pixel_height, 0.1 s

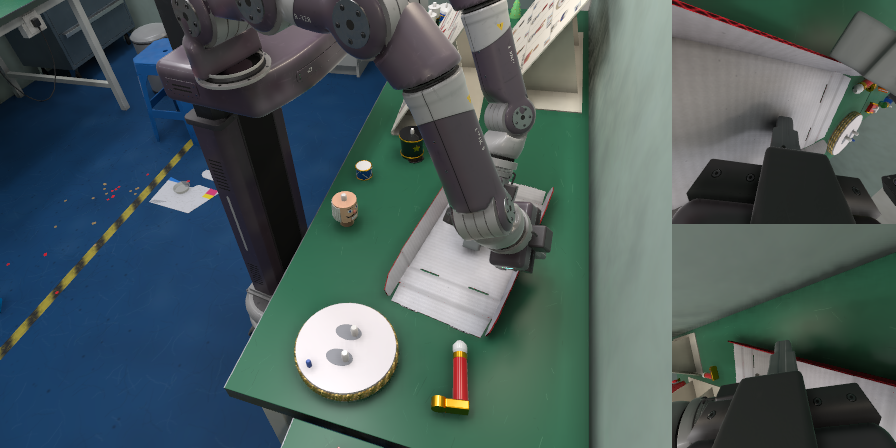R 256 606 504, 53 78 34, -27 53 -80, 0. L 174 645 568, -31 79 -54, -39 -62 -68, 0. Base. Camera 661, -8 71 70, 99 11 0

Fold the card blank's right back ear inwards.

R538252061497502500501 L471244006501500499500 B500500500
